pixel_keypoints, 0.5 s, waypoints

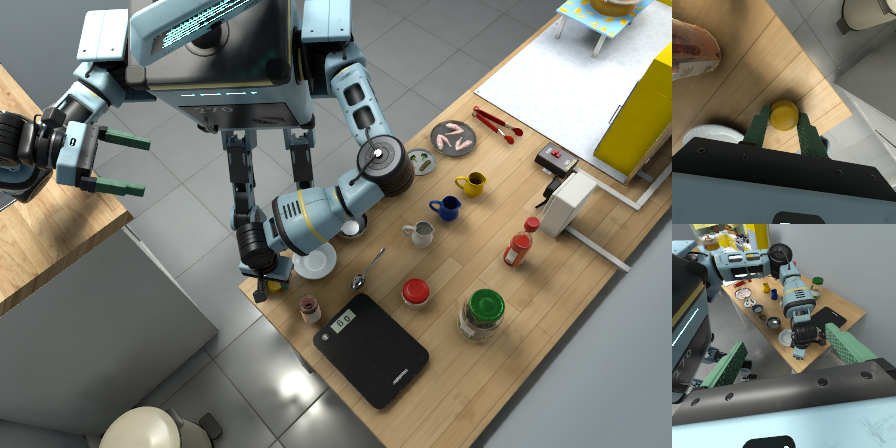R -344 -102 841, 90 15 42, 17 75 -64, 110. L -147 144 1160, 9 49 87, -97 -16 19, 38. Camera 1877, -8 -49 -87

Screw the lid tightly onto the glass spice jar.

R228390500 L422537443424571445444571451
